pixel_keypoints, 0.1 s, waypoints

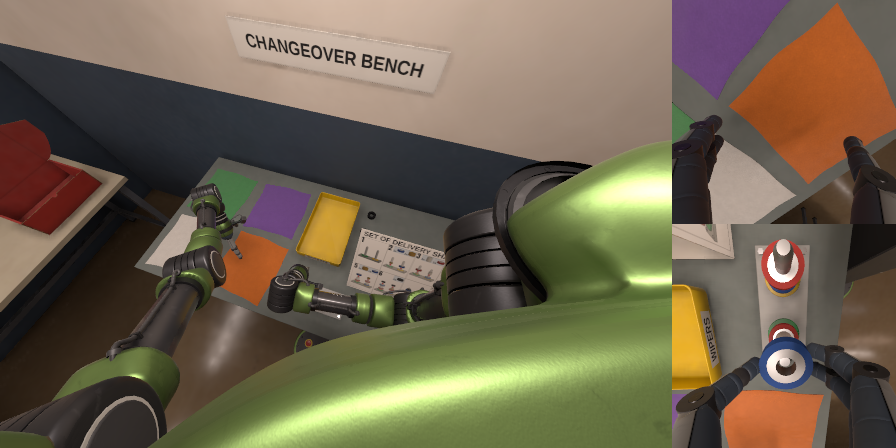R -121 232 819, 1 48 87, -24 85 -47, 47, tips 0 -31 145, 12 32 146, -12 34 147. L -416 67 935, 0 47 88, 37 82 -43, 126, tips 0 75 145, 12 -74 147, -12 -74 147. Base. Head -22 62. Camera 981, 0 -47 -88

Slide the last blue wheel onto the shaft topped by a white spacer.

R462583523469585516464605526t500513497i500489498m500489498 L387503500403545500397501500 B500500500 E499500
